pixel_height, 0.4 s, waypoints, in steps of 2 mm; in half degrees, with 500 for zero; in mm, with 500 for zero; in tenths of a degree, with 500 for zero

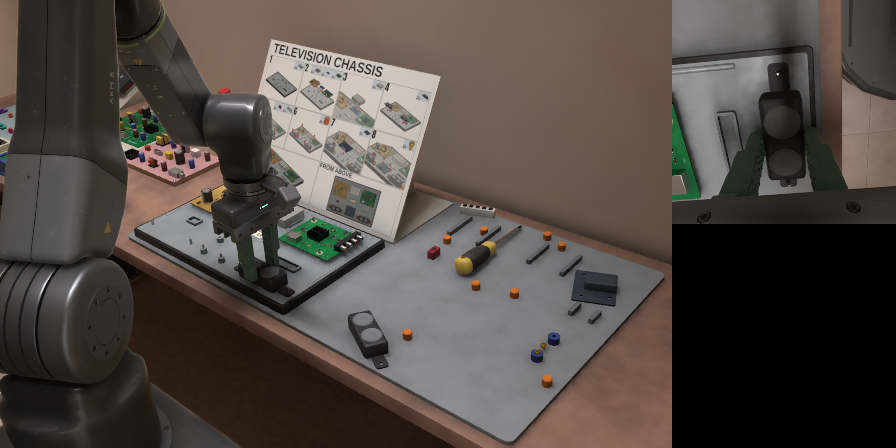R -152 603 931, 0 100 0, -68 0 -73, 32. Base. Camera 1355, -4 50 86, 100 7 0

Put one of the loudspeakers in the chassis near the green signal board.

R260265376500500500515 B500500500
